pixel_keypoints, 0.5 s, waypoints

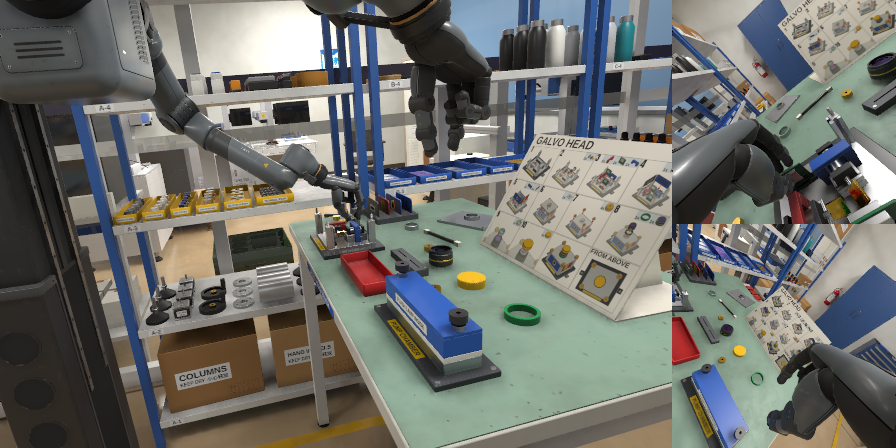R 138 -104 523, 8 96 27, 80 -22 56, 23, tips 17 19 124, 26 73 125, 6 44 75, -13 40 67. L 45 -24 1182, 25 91 32, -93 32 -19, 11, tips 15 -35 123, 25 -62 125, 6 -63 126, -14 -43 56. Base. Camera 377, -8 -96 -28

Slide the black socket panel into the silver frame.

R607221500598378502618373497t500500500i500500500m500500499r500500500 L503411493507474492521468494t501507500i500497499m500498499r500502509 B500500500
